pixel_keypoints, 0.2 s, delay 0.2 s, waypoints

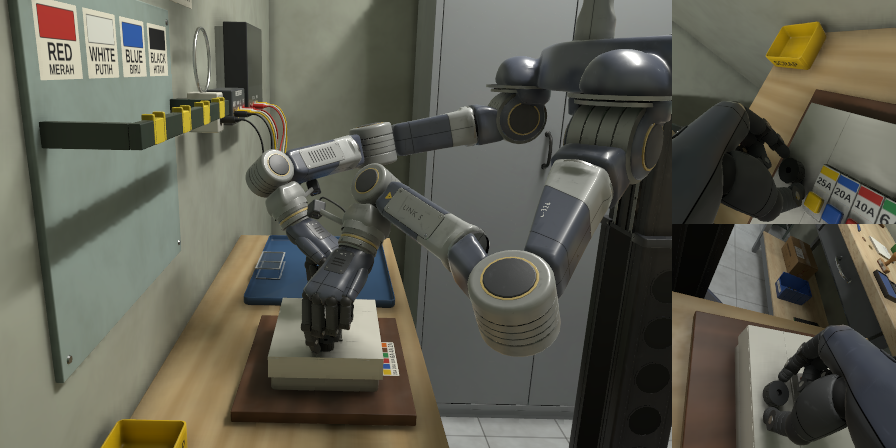R -14 125 1001, -2 96 27, 86 15 -49, 17, tips 15 24 125, 15 69 125, 6 44 74, -10 40 66, -21 39 60. L -16 170 837, -2 96 26, 58 -20 79, 17, tips 15 -24 125, 15 -70 126, 6 -43 74, -10 -40 66, -22 -39 59. Base. Camera 483, 2 -96 -26

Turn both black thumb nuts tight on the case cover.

R492507500484601499498606502t500506500i500495500m500500499r500500500l500500500 L490555500495665496482676505t500494500i500506500m500500500r500501500l500499499 B500500500
